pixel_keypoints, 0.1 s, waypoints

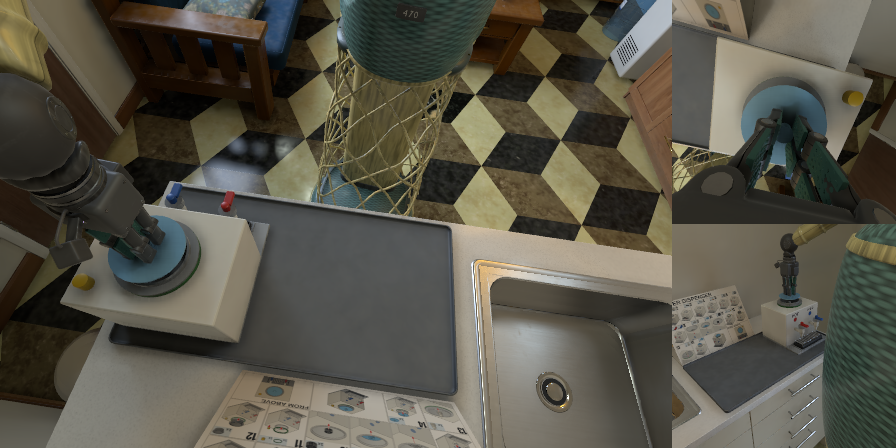R -288 26 472, -6 46 88, -98 -19 3, 17. Base. Camera 708, 6 -46 -88

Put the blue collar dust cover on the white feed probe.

R261468523314531519302527517 B500500500
